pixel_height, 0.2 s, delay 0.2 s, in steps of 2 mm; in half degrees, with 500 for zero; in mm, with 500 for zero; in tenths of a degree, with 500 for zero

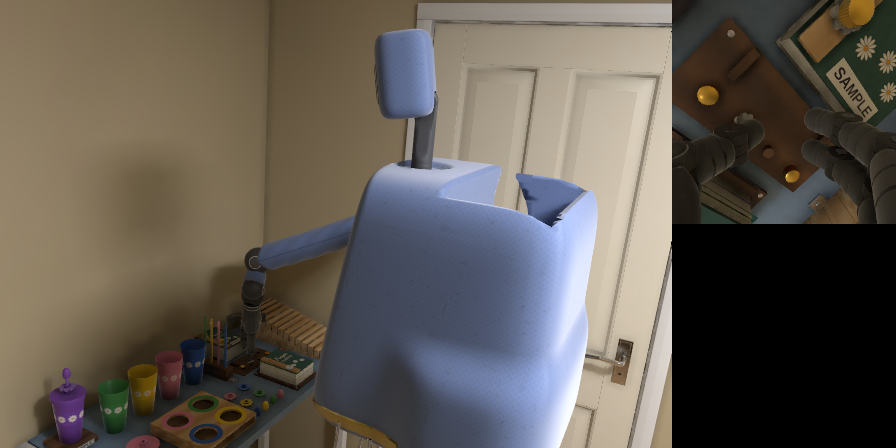R -252 985 1898, -7 97 24, -25 -25 94, 33, tips 0 -29 177, 15 27 178, -15 27 178. Base. Camera 1034, 2 26 97, 100 -6 0

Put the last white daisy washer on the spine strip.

R249350022500500500499t500500500i500500500m500500500 B500500500
